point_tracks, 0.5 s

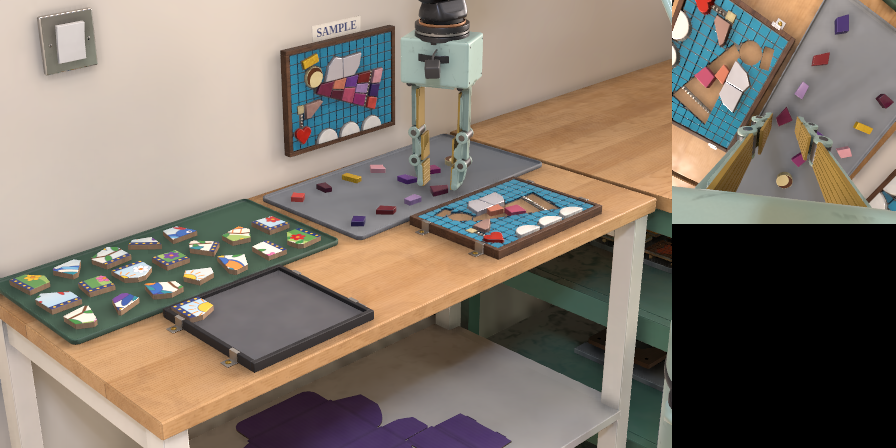R 180 -90 1931, 2 92 39, -91 -14 39, 47. Camera 723, -2 -92 -39
0: (440.1, 103.9, 1.884)
1: (457.7, 173.2, 1.918)
2: (421.0, 168.4, 1.945)

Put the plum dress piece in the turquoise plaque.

0: (439.9, 106.9, 1.886)
1: (452.4, 175.4, 1.924)
2: (425.6, 171.8, 1.943)
